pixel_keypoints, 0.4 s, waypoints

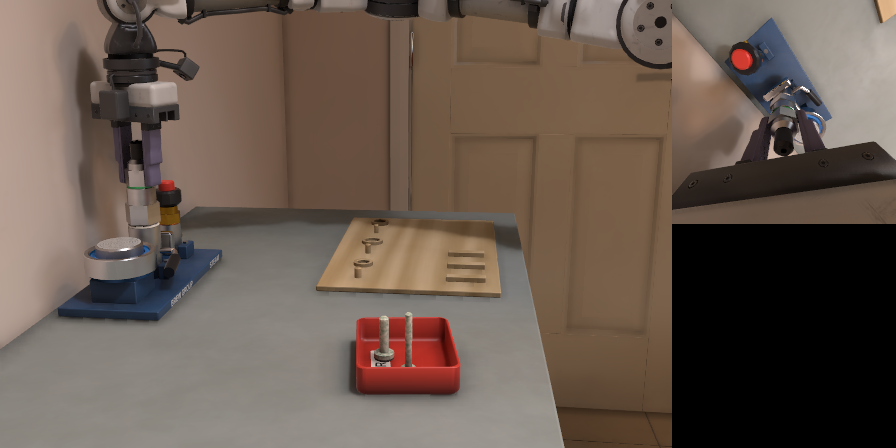R -258 -65 1056, 1 97 26, 85 13 -51, 36. Base. Camera 360, -2 -97 -26

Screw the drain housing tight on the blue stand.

R298288502287421505325428498 B500500500
